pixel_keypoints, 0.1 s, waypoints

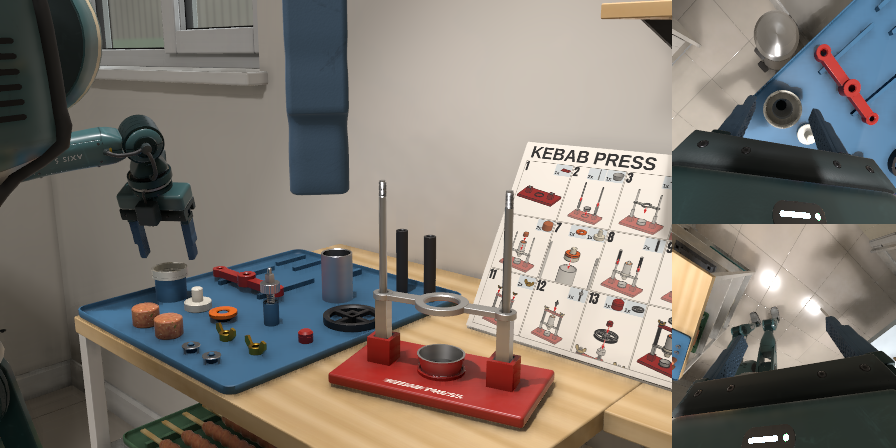R -8 -37 327, 2 97 24, 3 24 -97, 110. L -282 44 1263, 8 84 54, 98 3 -19, 74. Base. Camera 425, -2 -97 -24

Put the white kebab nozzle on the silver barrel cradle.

R473068500 L320467504361559504309556503 B500500500
